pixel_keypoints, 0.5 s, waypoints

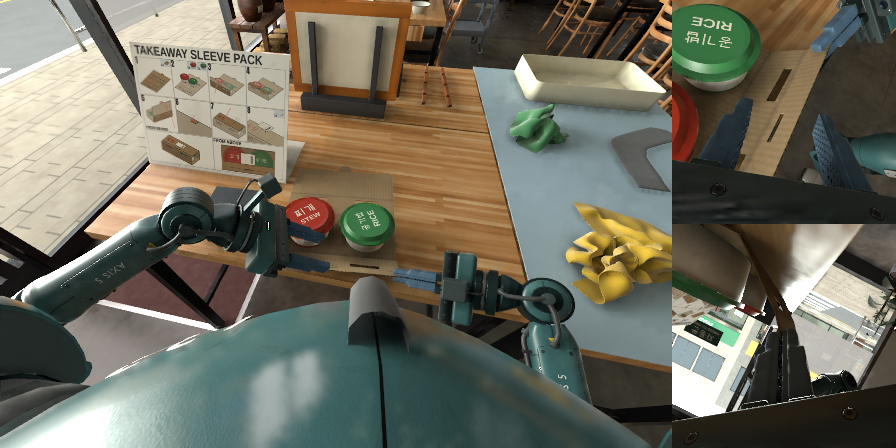R 119 95 487, -86 -8 50, -9 100 2, 1. L -30 48 462, 80 29 53, 16 75 -65, 51. Base. Head 7 52. Camera 506, 0 -62 -79

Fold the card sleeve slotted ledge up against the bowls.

R643562500570557500569569488 L439465512504499567485462548 B500500500
